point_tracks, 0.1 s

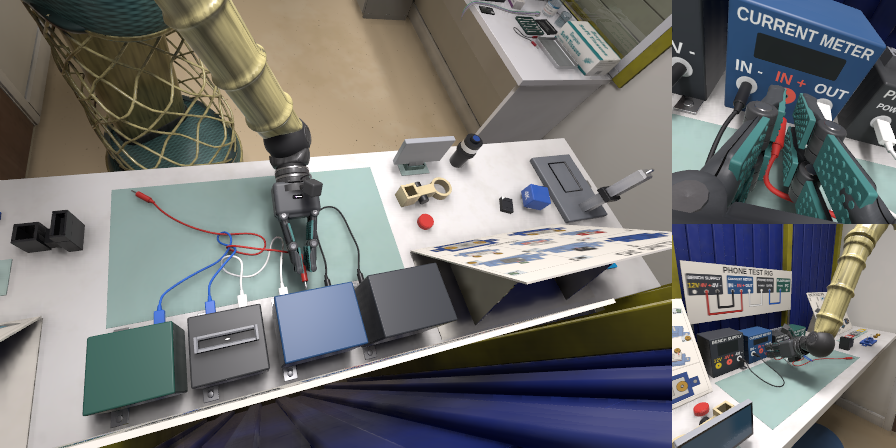R -59 70 592, 13 99 -4, -95 12 -27, 10. Base. Camera 1426, 20 -44 -88
0: (294.2, 196.8, 0.597)
1: (310.8, 260.3, 0.597)
2: (294.5, 262.8, 0.588)
base: (0.000, 0.000, 0.000)

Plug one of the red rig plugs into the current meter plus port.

0: (293.8, 200.7, 0.592)
1: (308.3, 265.1, 0.590)
2: (297.5, 266.9, 0.584)
